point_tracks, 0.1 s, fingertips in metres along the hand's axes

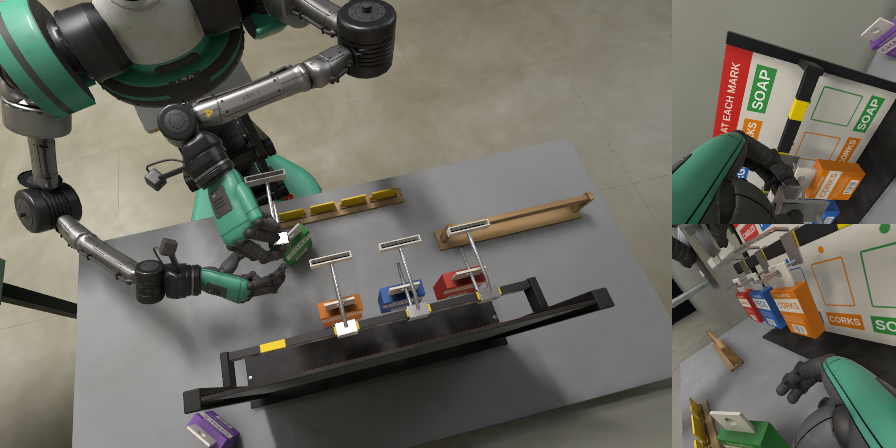R -142 74 784, 60 -44 67, 75 60 -28, 58, tips 15 10 124, 24 83 126, 7 83 126, -10 40 66, -21 39 60. L -97 32 606, 62 38 69, -11 -83 55, 14, tips 15 -28 124, 24 -58 125, 6 -58 125, -10 -43 56, -22 -42 51. Base. Camera 1605, -3 -39 -92
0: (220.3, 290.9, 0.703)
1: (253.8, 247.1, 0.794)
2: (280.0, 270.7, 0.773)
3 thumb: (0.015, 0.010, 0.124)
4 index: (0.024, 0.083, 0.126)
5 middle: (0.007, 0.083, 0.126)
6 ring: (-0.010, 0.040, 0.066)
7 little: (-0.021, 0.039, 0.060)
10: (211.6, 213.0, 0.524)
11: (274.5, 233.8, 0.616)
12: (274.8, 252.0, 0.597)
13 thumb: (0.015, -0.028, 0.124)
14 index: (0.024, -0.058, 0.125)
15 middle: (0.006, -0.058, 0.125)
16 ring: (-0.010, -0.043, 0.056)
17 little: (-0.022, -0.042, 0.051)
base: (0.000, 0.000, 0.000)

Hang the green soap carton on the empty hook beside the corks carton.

0: (220.2, 291.0, 0.703)
1: (253.7, 247.1, 0.794)
2: (280.0, 270.8, 0.772)
3 thumb: (0.015, 0.011, 0.124)
4 index: (0.024, 0.084, 0.126)
5 middle: (0.007, 0.084, 0.126)
10: (187.8, 244.7, 0.495)
11: (257.3, 265.1, 0.584)
12: (257.3, 276.9, 0.573)
13 thumb: (0.015, -0.047, 0.119)
14 index: (0.022, -0.051, 0.122)
15 middle: (0.006, -0.051, 0.123)
16 ring: (-0.010, -0.042, 0.056)
17 little: (-0.021, -0.042, 0.051)
